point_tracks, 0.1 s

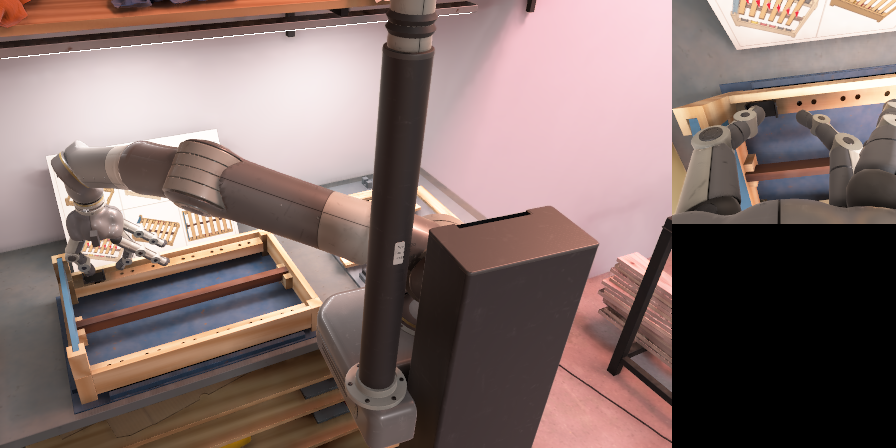R -520 91 1343, -8 72 69, 95 -14 26, 43, tips 0 -39 179, 30 125 157, 0 27 178, -30 125 157. Base. Camera 919, 3 -84 -54
0: (95.2, 224.8, 1.261)
1: (91.1, 265.2, 1.335)
2: (120.3, 260.8, 1.352)
3: (0.000, -0.039, 0.179)
4: (0.030, 0.125, 0.157)
5: (0.000, 0.027, 0.178)
6: (-0.030, 0.125, 0.157)
base: (0.000, 0.000, 0.000)

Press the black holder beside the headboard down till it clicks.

0: (95.4, 223.5, 1.264)
1: (93.1, 264.9, 1.336)
2: (118.2, 263.3, 1.345)
3: (0.000, -0.031, 0.177)
6: (-0.030, 0.125, 0.156)
